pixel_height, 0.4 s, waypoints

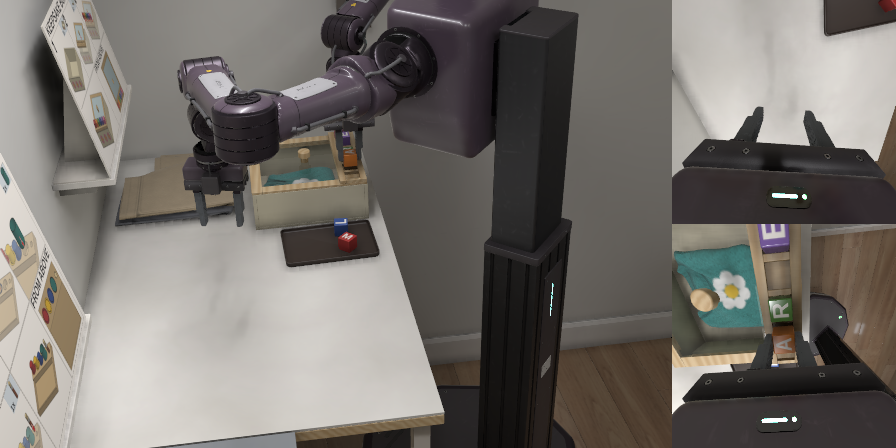R -17 961 1865, 0 100 0, 99 0 12, 29. L -260 899 1503, 0 100 0, 99 0 -12, 58. Base. Camera 1096, -3 52 85, 100 5 0

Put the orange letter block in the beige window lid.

R348156129500500500471 L221217197
